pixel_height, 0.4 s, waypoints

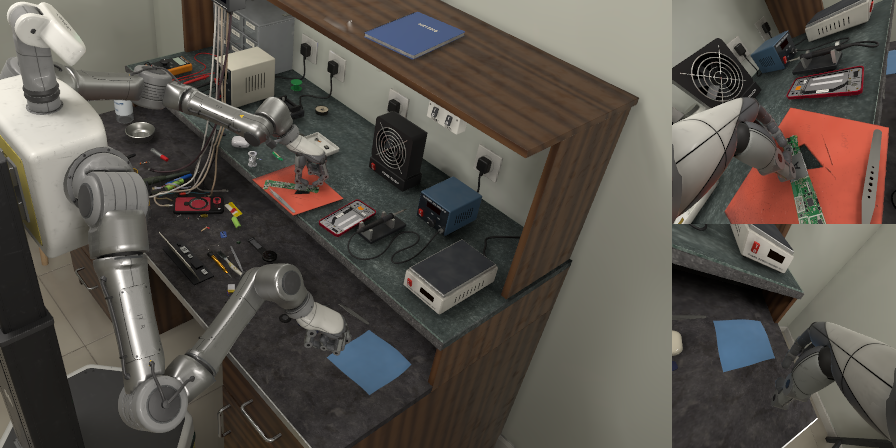R 79 1207 1025, 0 100 0, 100 0 -9, 8, tips 17 33 122, 19 68 124, 7 47 80, -11 44 71. L 27 1165 1583, 5 99 -10, -100 5 3, 2, tips 18 -38 122, 19 -63 124, 7 -48 72, -11 -45 63. Base. Camera 1341, 5 63 77, 100 -9 0

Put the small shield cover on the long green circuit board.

R324347134500500500501t500499500i500500500m500500500r500500500 L310184174500500500498t499496499i501505498r500500500 B500500500
